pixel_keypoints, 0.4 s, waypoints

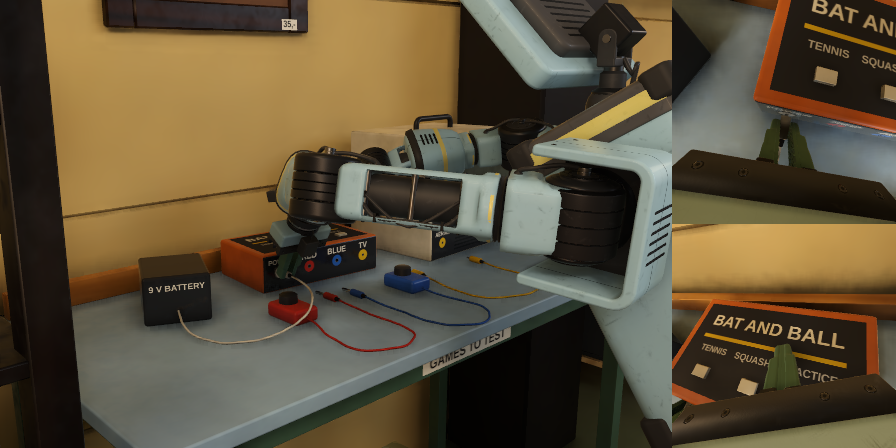R -51 8 1563, -64 59 49, 48 -19 86, 0. L -99 93 1399, -29 76 58, 79 -15 59, 12. Base. Camera 451, -1 -97 -22

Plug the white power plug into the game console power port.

R510466504474518502480514506 L463500506452564504443568509 B500500500
